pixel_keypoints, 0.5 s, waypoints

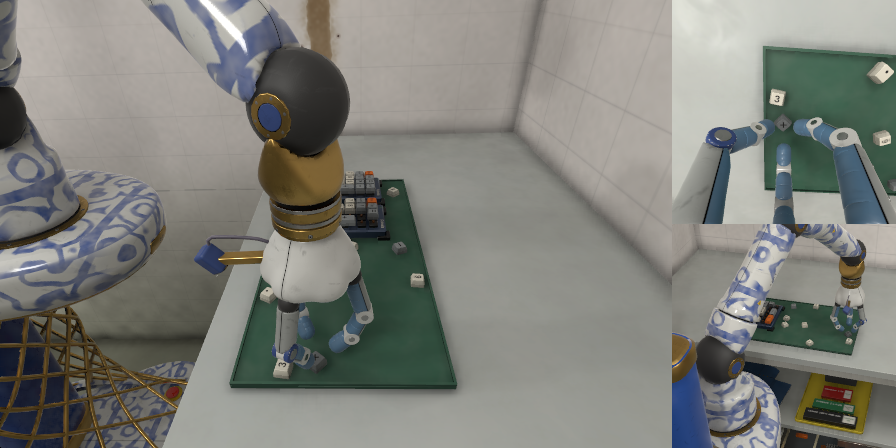R -21 125 417, 3 84 54, 47 -48 74, 26, tips 0 -21 147, 18 11 147, -18 10 146. Base. Camera 372, -3 -84 -54

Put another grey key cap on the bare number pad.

R475564529471713529490673519t500500500i500500500m500500500 B500500500
